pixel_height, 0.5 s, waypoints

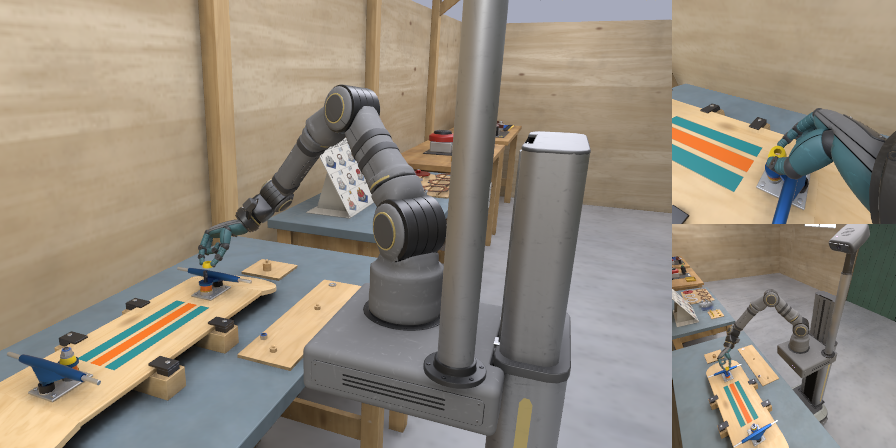R -285 424 1105, -25 76 -59, -92 1 40, 8, tips 13 25 104, 12 55 105, 6 37 56. Base. Camera 559, 0 29 96, 100 -1 0

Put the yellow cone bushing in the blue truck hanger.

R205262130500500500492t500504499i500496499m500500499 B500500500
